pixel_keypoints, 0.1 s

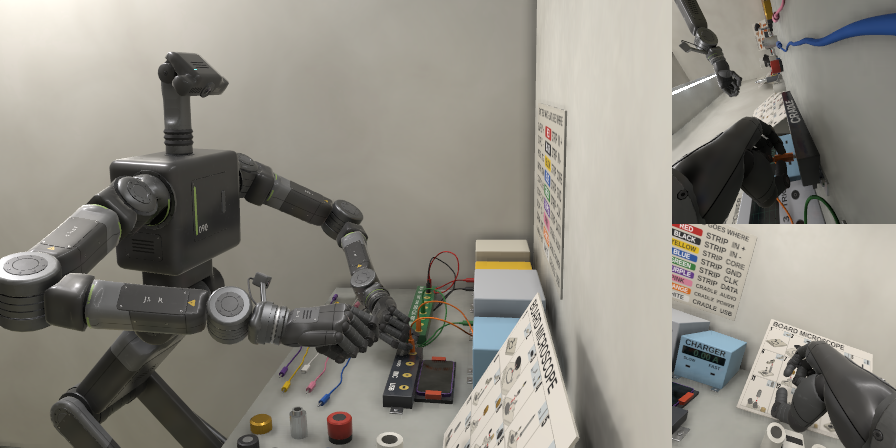R 46 203 973, 67 66 34, 74 -54 -40, 9, tips 18 30 106, 18 64 108, 7 44 74, -10 41 66, -21 39 60. L 175 266 1331, 79 48 -39, 47 -5 88, 0, tips 13 -38 105, 19 -57 107, 6 -45 63, -10 -43 56, -22 -42 50. Base. Camera 1339, -5 -98 -21

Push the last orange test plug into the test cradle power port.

R478620500523694499534683501t500500500i500500500m500500500r500500500l500500500 L535641503581684504578688504t507485491i503516491m500501500r500500500l500500500
